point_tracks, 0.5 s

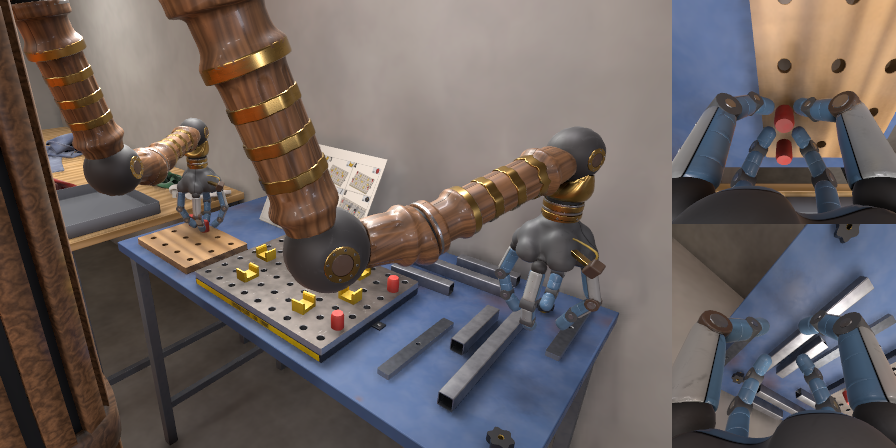R 358 153 790, -1 92 39, -74 -27 61, 59, tips 0 -40 179, 39 0 179, 0 40 179, -40 0 179. L -413 -6 1404, -1 92 39, 5 39 -92, 42, tips 0 31 179, 31 0 179, 0 -31 179, -30 0 179. Base. Camera 1454, 1 -92 -39
0: (551.8, 248.8, 0.743)
1: (561.7, 318.8, 0.766)
2: (515.7, 301.2, 0.815)
3: (0.000, -0.040, 0.179)
4: (0.039, 0.000, 0.179)
5: (0.000, 0.040, 0.179)
6: (-0.040, 0.000, 0.179)
10: (199.0, 184.7, 1.357)
11: (201.1, 225.1, 1.376)
12: (205.4, 217.4, 1.433)
13: (0.000, 0.031, 0.179)
14: (0.031, 0.000, 0.179)
15: (0.000, -0.031, 0.179)
16: (-0.030, 0.000, 0.179)
base: (0.000, 0.000, 0.000)

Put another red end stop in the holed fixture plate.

4: (0.040, 0.000, 0.179)
10: (199.2, 186.5, 1.358)
11: (201.5, 226.3, 1.381)
12: (205.2, 219.6, 1.430)
13: (0.000, 0.026, 0.179)
14: (0.025, 0.000, 0.179)
15: (0.000, -0.024, 0.179)
16: (-0.025, 0.000, 0.179)
